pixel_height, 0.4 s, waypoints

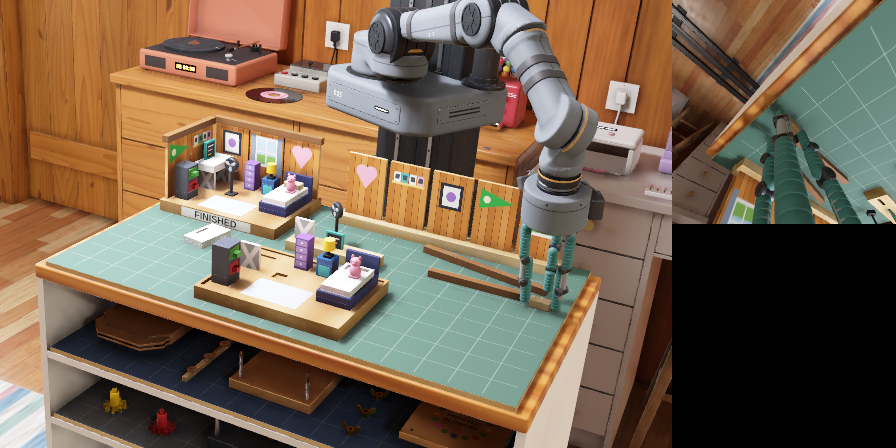R 384 648 1327, 8 98 15, -46 17 -87, 43. Base. Camera 681, 3 38 92, 100 -7 0

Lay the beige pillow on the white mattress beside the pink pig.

R543285046500499500496 B500500500
